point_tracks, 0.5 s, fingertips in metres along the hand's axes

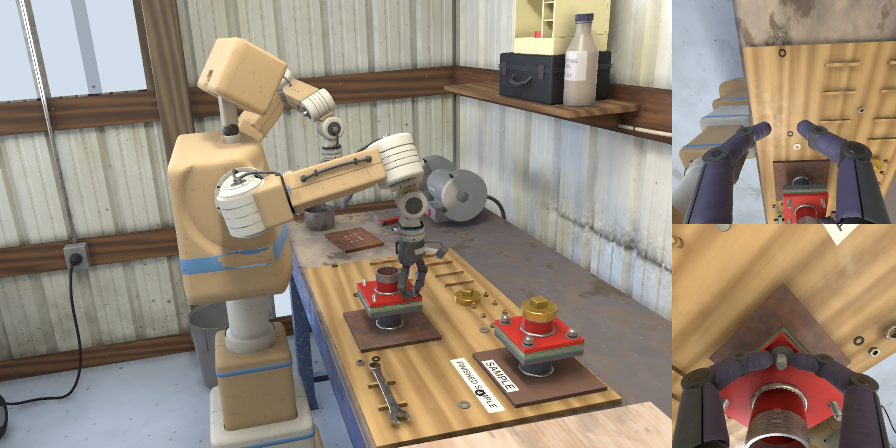R 185 172 1415, 6 95 31, -55 29 -78, 18, tips 0 -19 131, 0 15 131. L 0 -51 1735, 7 95 32, 98 -13 17, 27, tips 0 22 146, 0 -21 147. Base. Camera 740, -7 -95 -32
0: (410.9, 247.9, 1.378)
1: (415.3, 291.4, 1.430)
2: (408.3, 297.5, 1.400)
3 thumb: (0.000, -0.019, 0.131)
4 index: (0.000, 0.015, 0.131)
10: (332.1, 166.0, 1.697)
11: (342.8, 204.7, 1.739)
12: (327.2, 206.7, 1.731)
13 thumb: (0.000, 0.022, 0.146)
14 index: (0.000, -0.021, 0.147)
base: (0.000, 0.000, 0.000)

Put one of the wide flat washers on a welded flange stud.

0: (410.9, 247.8, 1.377)
1: (415.7, 291.1, 1.431)
2: (407.9, 297.8, 1.398)
3 thumb: (0.000, -0.022, 0.131)
4 index: (0.000, 0.018, 0.131)
10: (332.1, 166.0, 1.697)
11: (342.7, 204.7, 1.739)
12: (327.3, 206.7, 1.731)
14 index: (0.000, -0.022, 0.146)
